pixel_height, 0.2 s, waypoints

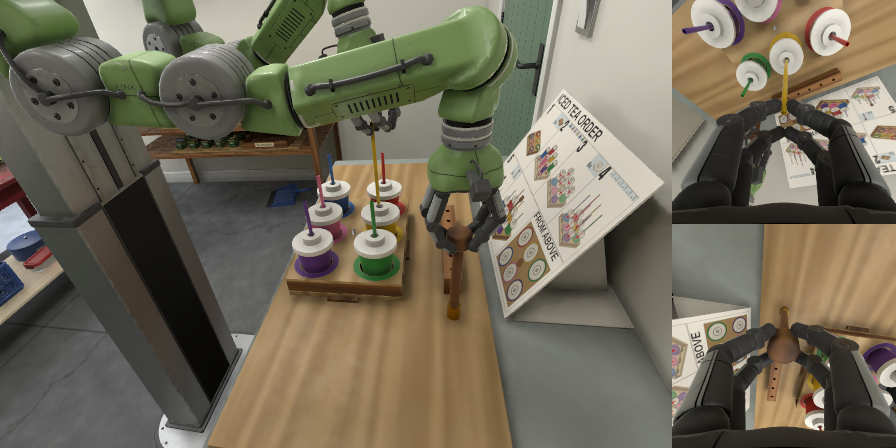R 142 342 445, 1 100 0, -100 1 3, 16, tips 19 -16 146, 18 15 147, -18 17 146, -18 -18 147. L 49 223 633, 20 97 -16, 64 0 77, 3, tips 18 9 147, 18 -10 147, -18 -5 147, -18 8 147. Base. Camera 524, -7 55 83, 99 12 0

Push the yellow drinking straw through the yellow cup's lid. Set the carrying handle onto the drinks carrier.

R458236182500500500485t500502499i500496499m500496499r500505498 L379128291500500500497t500496499i500505497m500504498r500496498 B500500500
